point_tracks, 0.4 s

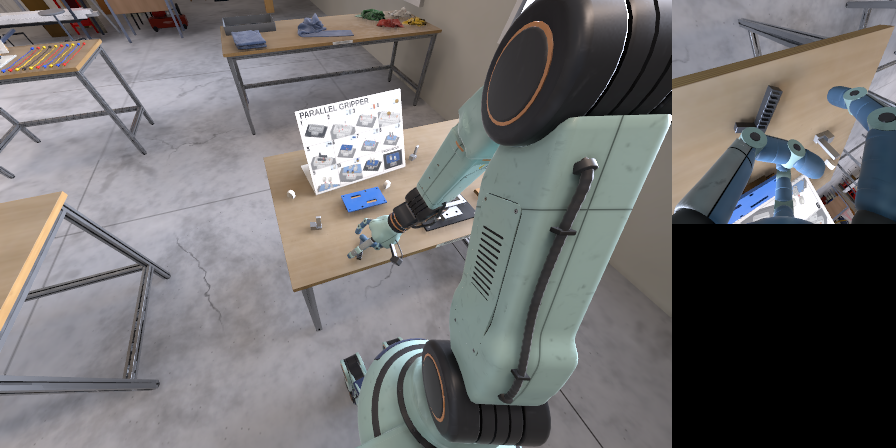R 83 72 696, -50 48 72, -82 -54 -20, 77, tips 0 28 102, 48 28 147, -49 28 147. Base. Camera 658, 0 -58 -81
0: (387.4, 228.2, 0.610)
1: (373.8, 254.2, 0.706)
2: (349.1, 238.0, 0.686)
3: (0.000, 0.028, 0.102)
4: (0.048, 0.028, 0.147)
5: (-0.049, 0.028, 0.147)
base: (0.000, 0.000, 0.000)

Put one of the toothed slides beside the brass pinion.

0: (393.8, 230.4, 0.625)
1: (380.0, 251.3, 0.731)
2: (355.7, 238.2, 0.704)
5: (-0.048, 0.028, 0.147)
